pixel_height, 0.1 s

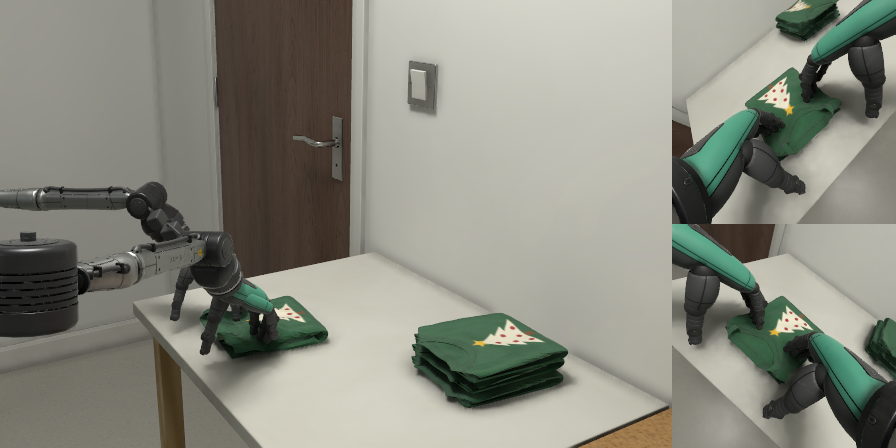R -165 560 1144, -22 97 11, 68 7 73, 91, tips 15 -6 124, 21 100 125, 4 100 125, -12 100 122, -28 99 105. L -224 562 1246, -3 97 -24, -98 -8 -20, 90, tips 15 6 124, 21 -99 126, 4 -100 126, -12 -100 122, -28 -100 104. Base. Camera 593, 0 30 95, 100 -1 0

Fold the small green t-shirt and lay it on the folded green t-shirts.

R229338033500500500499t500500500i500500500m500499500r500500500l500501500 L204314029500500500499t500500500i500501500m500500500r500500500l500500500
